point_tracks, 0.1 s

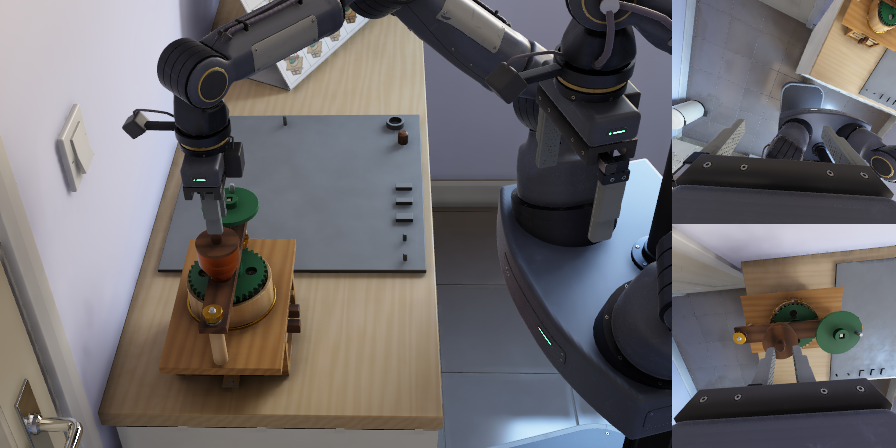R -160 -10 1252, 3 76 65, 4 -65 76, 25. L 232 -33 916, 4 76 65, -25 -62 74, 110. Base. Camera 1070, -4 -76 -65
0: (204.2, 142.9, 1.174)
1: (212.9, 226.7, 1.235)
2: (217.6, 205.3, 1.269)
10: (588.6, 84.4, 0.839)
11: (544.2, 151.7, 0.965)
12: (602.5, 230.7, 0.868)
base: (0.000, 0.000, 0.000)

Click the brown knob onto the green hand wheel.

0: (220.2, 111.9, 1.188)
1: (228.0, 196.3, 1.249)
2: (232.2, 175.9, 1.283)
10: (589.5, 84.0, 0.839)
11: (544.8, 151.4, 0.965)
12: (603.2, 230.3, 0.868)
